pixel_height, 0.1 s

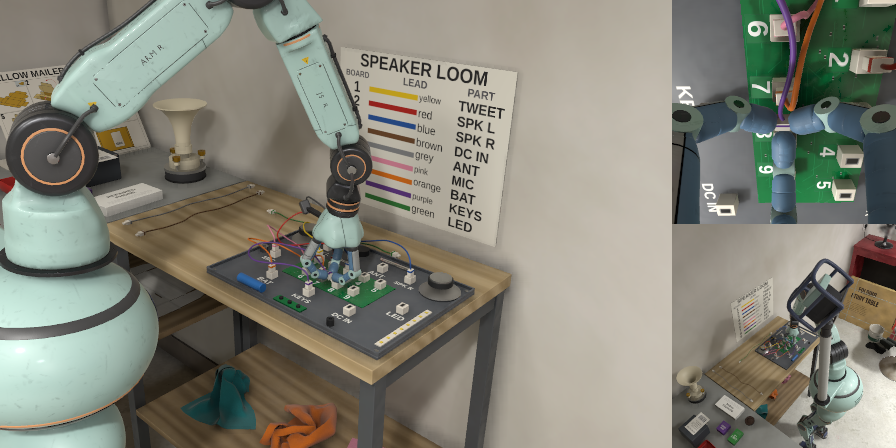R 1 580 1101, -12 99 12, 95 8 31, 10, tips 0 -14 132, 11 6 133, -10 6 132. Base. Camera 603, 1 39 92, 100 -2 0

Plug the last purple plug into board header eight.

R331276025499500498490t500504498i496495497m500501500 B500500500
